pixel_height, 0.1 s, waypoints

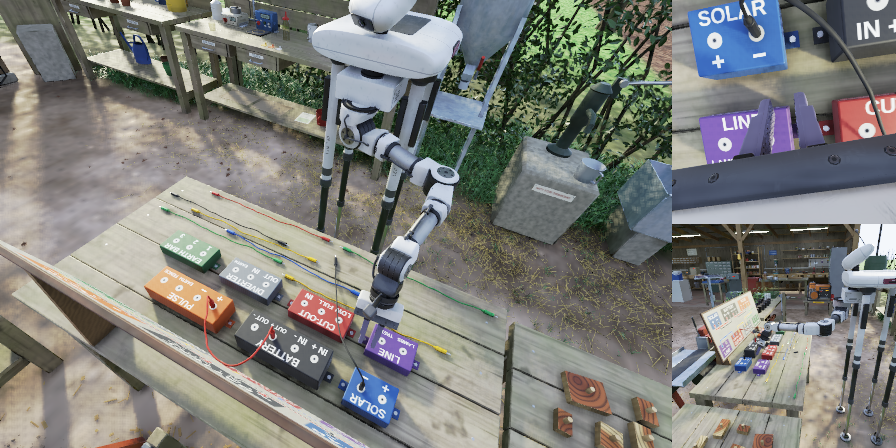R 153 757 342, -16 90 -41, -93 0 36, 22. Base. Camera 854, 7 71 71, 100 -9 0

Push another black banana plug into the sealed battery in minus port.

R361302108547487486500 B500500500
